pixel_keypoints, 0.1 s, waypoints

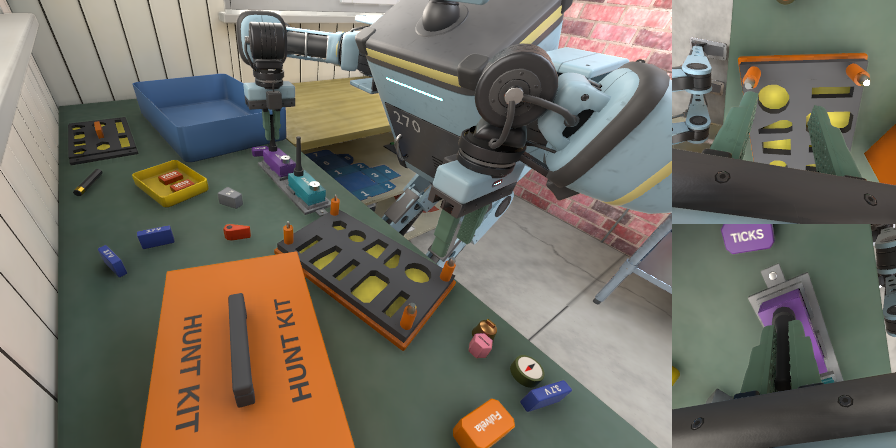R -163 -230 802, -7 78 62, 91 -21 37, 10. L 167 23 446, -7 78 62, -83 30 -47, 45. Base. Camera 419, 7 -78 -62

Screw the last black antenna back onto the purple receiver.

R433293502432365513439368492 L646409498600533500630511500 B500500500
